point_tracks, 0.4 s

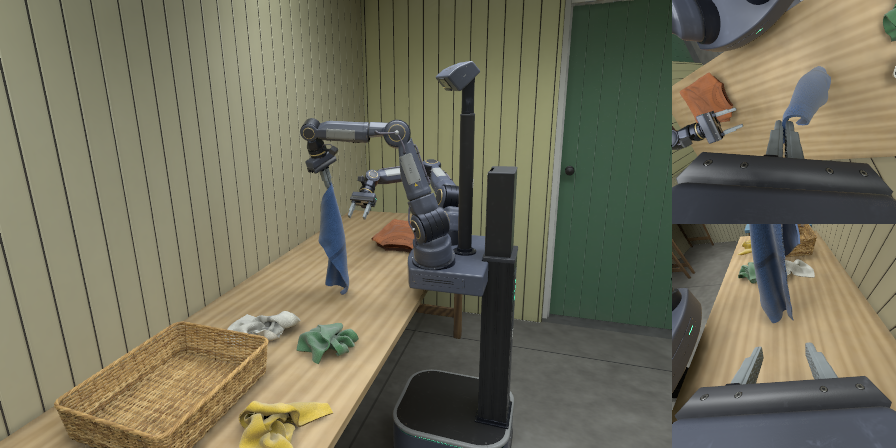R 96 -38 2168, -33 79 -53, -90 -10 41, 60. L -30 -156 1861, 28 84 47, -70 51 -49, 3. Base. Camera 1612, -5 -96 -28
0: (364.2, 194.4, 2.231)
1: (364.6, 215.4, 2.152)
2: (348.1, 213.7, 2.185)
10: (318.2, 154.3, 1.804)
11: (325.2, 183.9, 1.855)
12: (329.4, 181.1, 1.866)
base: (0.000, 0.000, 0.000)

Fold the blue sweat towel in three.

0: (361.2, 195.1, 2.224)
1: (361.8, 215.5, 2.140)
2: (345.1, 214.0, 2.173)
10: (322.4, 157.1, 1.826)
11: (329.9, 186.5, 1.872)
12: (334.1, 184.3, 1.879)
